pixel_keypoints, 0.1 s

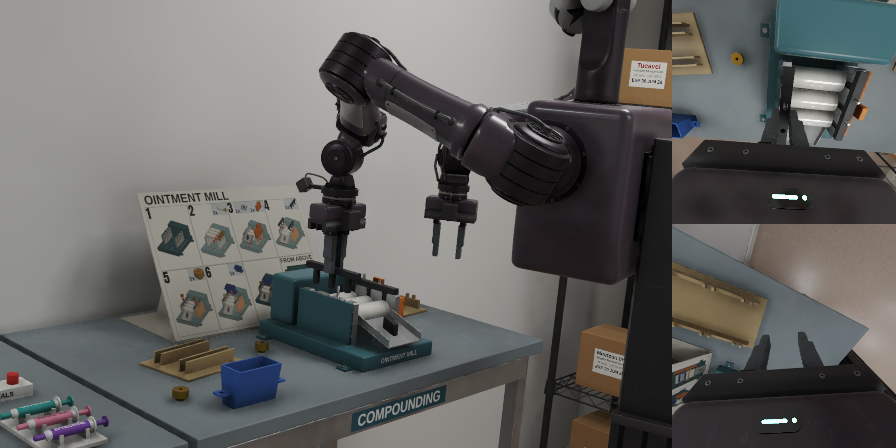R 246 62 2108, -8 98 17, 97 12 -23, 40. L -5 80 1800, -8 98 17, 68 -7 73, 13. Base. Camera 549, 8 -98 -17

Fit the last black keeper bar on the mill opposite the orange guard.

R614461499595538499621543499 L500476500500567499491570502 B500500500
